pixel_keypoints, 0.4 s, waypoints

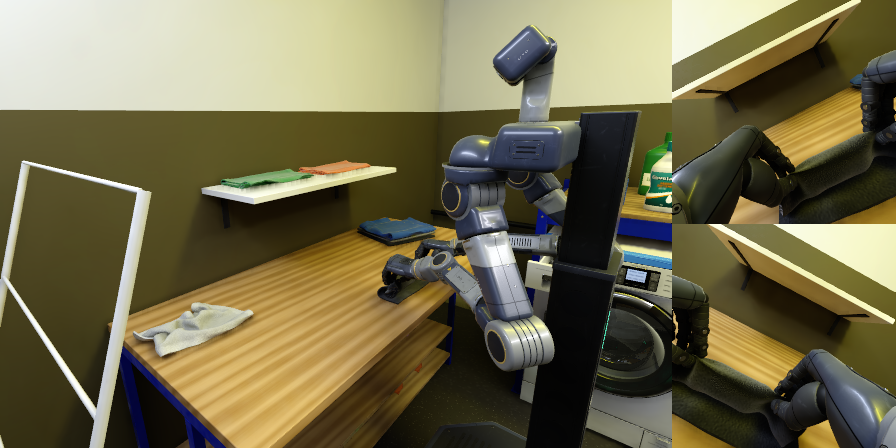R 288 143 1248, -51 77 39, -64 -64 42, 2, tips 17 33 124, 21 50 126, 1 50 127, -13 47 122, -28 49 109. L 187 176 1145, -20 66 72, 67 63 -40, 1, tips 17 -32 124, 21 -49 125, 5 -47 125, -13 -47 122, -28 -49 109. Base. Camera 1354, -3 -96 -28

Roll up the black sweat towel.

R609533489587569496584565492t502530487i498482492m503489494l500500500 L577560488563590495560586491t502472488i498517492m500507496r500500500
